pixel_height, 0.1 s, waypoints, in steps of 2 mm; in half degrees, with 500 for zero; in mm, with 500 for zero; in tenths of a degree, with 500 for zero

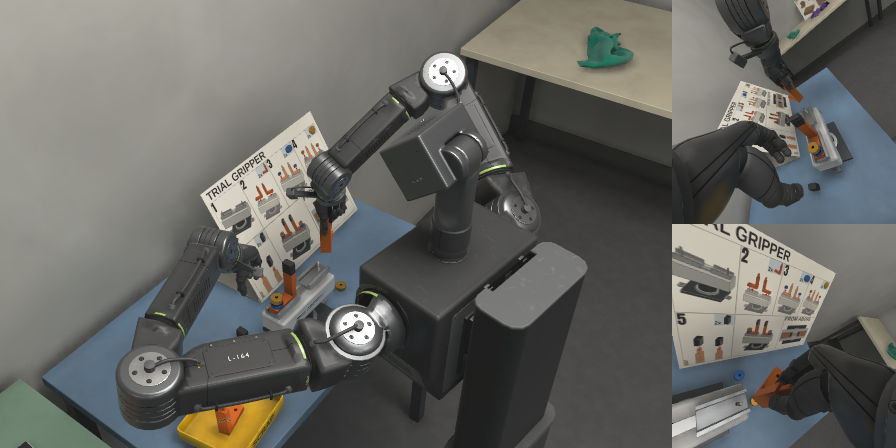R -31 1060 1228, 1 98 -21, -1 21 98, 9, tips 14 29 105, 17 51 105, 4 50 105, -9 34 56, -18 33 50. L -179 1024 1024, 0 100 0, -27 0 -96, 34, tips 12 -16 105, 20 -63 105, 6 -63 105, -8 -34 56, -18 -33 50. Base. Camera 2035, 0 65 76, 100 1 0

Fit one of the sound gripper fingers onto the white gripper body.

R307234498500544500491t501517494i500490497m500492497r500500500l500499499 L247282506500501499501t500500500m500501500r500500499l500500499 B500500500
